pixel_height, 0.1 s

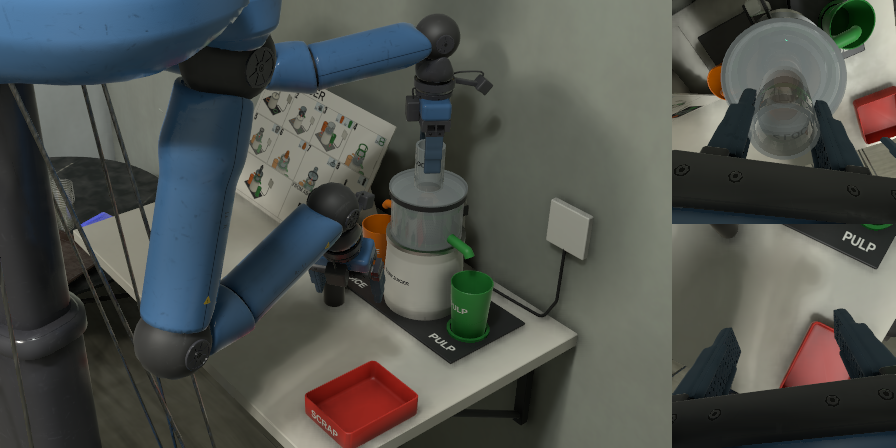R 23 923 1320, 12 91 41, 96 0 -29, 88. L 165 799 1536, 0 100 0, 4 0 -100, 51. Base. Camera 1108, 0 52 85, 100 0 0

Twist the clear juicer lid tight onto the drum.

R348286184 L429160302500500500495 B500500500
